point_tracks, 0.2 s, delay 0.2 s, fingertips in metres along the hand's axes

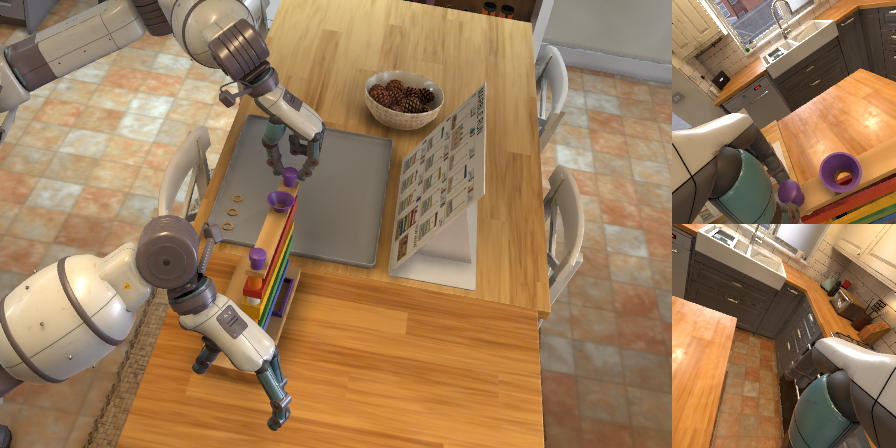R -140 239 1317, -12 75 66, 85 42 -33, 119, tips 21 -14 152, 30 130 154, 6 130 155. L -83 -103 1692, -12 75 65, -99 -16 1, 12, tips 21 -34 153, 24 -79 155, 9 -56 87. Base. Camera 1345, 12 -75 -65
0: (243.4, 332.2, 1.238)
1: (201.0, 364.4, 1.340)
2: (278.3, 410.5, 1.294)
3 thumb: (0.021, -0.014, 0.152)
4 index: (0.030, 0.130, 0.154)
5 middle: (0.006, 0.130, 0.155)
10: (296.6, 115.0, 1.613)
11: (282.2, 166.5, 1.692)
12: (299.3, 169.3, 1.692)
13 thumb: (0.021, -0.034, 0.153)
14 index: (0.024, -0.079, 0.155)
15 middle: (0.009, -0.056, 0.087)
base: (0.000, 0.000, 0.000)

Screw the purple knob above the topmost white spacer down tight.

0: (243.2, 332.6, 1.238)
1: (200.9, 364.6, 1.339)
2: (278.2, 410.7, 1.294)
10: (296.6, 115.3, 1.613)
11: (285.4, 167.2, 1.692)
12: (296.0, 169.0, 1.692)
13 thumb: (0.012, -0.045, 0.153)
14 index: (0.034, -0.069, 0.153)
